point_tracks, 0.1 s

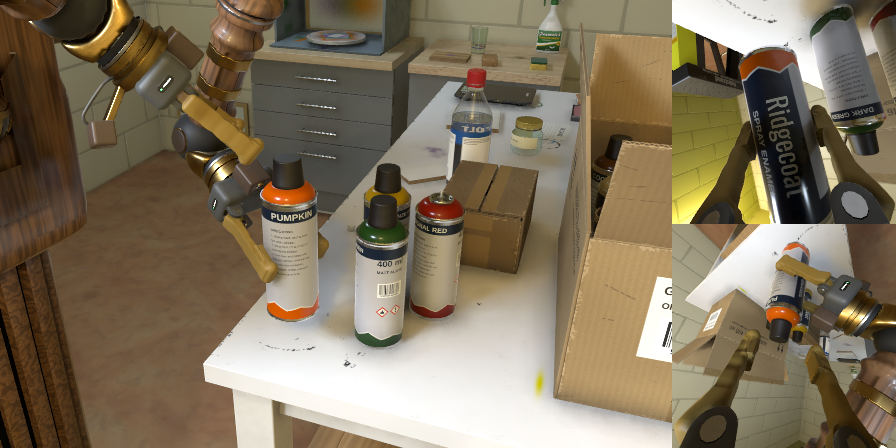R -108 -95 692, 65 51 56, -39 -41 82, 58. L -53 38 776, 60 73 -33, 72 -32 61, 64. Camera 526, 0 -89 -45
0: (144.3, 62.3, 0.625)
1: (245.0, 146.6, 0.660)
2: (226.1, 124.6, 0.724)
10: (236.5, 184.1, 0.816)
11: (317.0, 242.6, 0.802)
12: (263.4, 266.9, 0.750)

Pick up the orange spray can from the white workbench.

0: (151.2, 58.5, 0.637)
1: (249.8, 141.3, 0.673)
2: (230.6, 120.0, 0.737)
10: (239.6, 177.9, 0.836)
11: (311.9, 239.0, 0.812)
12: (262.3, 258.0, 0.770)
